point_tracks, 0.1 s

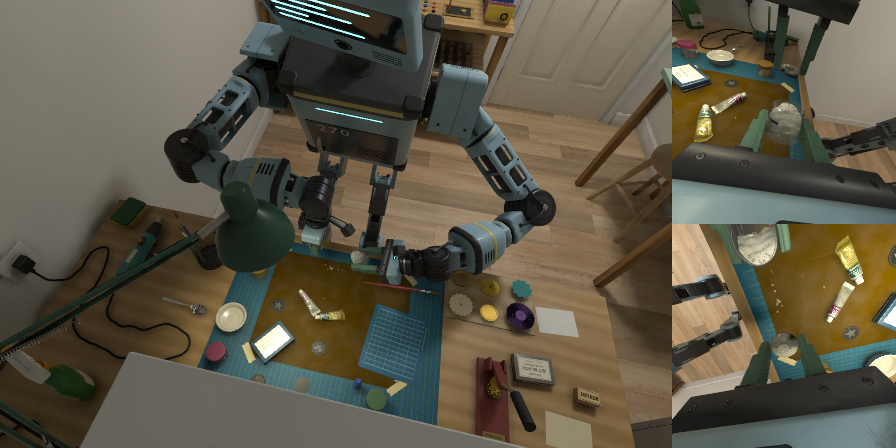R -50 54 1016, -4 56 83, -26 80 -55, 37. L 61 96 1026, -91 -2 42, 27 -79 55, 42. Base. Camera 1760, 3 -56 -83
0: (316.2, 217.9, 0.916)
1: (319.3, 234.6, 1.031)
2: (313.3, 252.1, 1.000)
10: (400.9, 261.1, 0.975)
11: (360.2, 248.9, 1.043)
12: (354.8, 268.3, 1.008)
base: (0.000, 0.000, 0.000)

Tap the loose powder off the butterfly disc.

0: (327.5, 217.2, 0.900)
1: (329.2, 234.5, 1.015)
2: (323.6, 251.8, 0.985)
10: (388.3, 259.3, 0.986)
11: (347.7, 247.5, 1.046)
12: (342.8, 263.7, 1.017)
